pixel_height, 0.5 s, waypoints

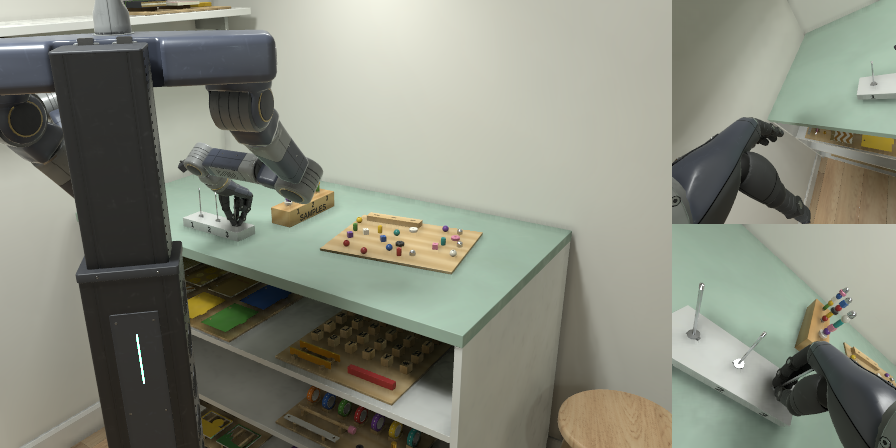R -296 639 1702, 0 100 1, 59 -1 81, 0, tips 15 43 123, 24 53 125, 5 53 125, -10 43 56, -22 42 50. L -642 465 1593, 0 100 0, 17 0 -99, 96, tips 15 12 123, 21 -106 124, 4 -106 125, -13 -107 122, -28 -104 102. Base. Camera 683, -1 36 93, 100 2 0

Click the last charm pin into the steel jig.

R233209076499500500504t500495500i500505500m500505500r500500500l500500500 L087174218 B500500500
